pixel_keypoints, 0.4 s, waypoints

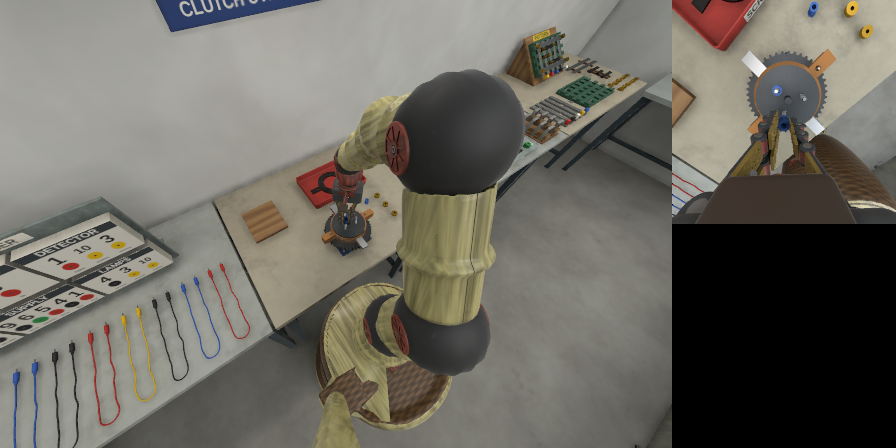R 37 -22 847, 0 53 85, 99 13 -8, 16. Camera 880, 0 -53 -85

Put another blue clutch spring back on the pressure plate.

R510464523505493519512494521
